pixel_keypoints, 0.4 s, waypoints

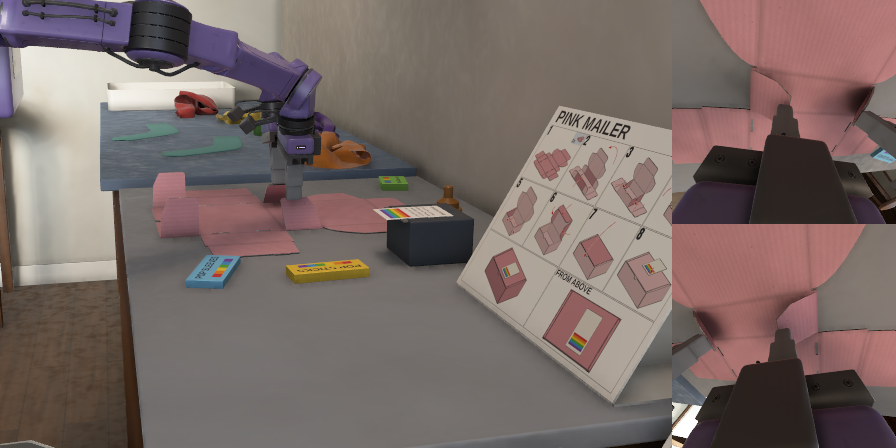R -80 -59 1635, -5 91 42, 25 42 -87, 0. L -116 -94 1771, 4 100 6, 25 4 -97, 0. Base. Camera 401, 1 -97 -24

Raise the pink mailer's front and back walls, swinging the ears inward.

R400346523406432521408437521 L439317502436406497445404518 B500500500
